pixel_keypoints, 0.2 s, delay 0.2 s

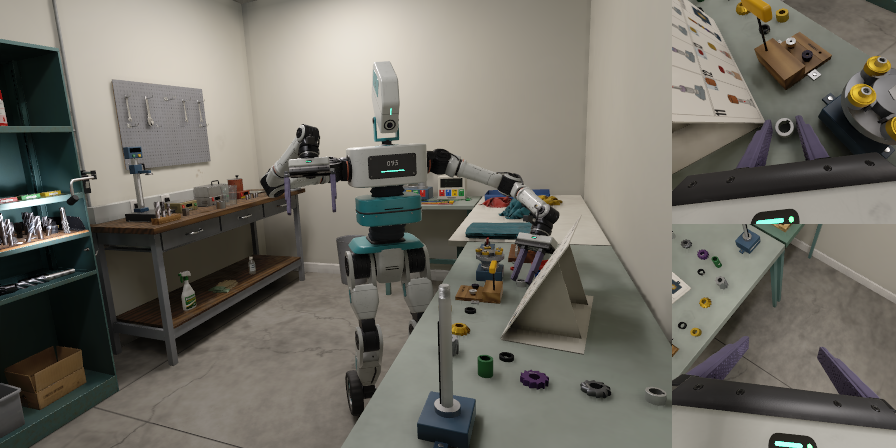R -76 -46 1368, 6 95 -30, -100 7 1, 128. L 648 191 1539, -45 87 -20, -58 -11 81, 44. Base. Camera 1325, -7 -98 -19

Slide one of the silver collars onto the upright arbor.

R473424500 L695537501680581490686583511 B500500500
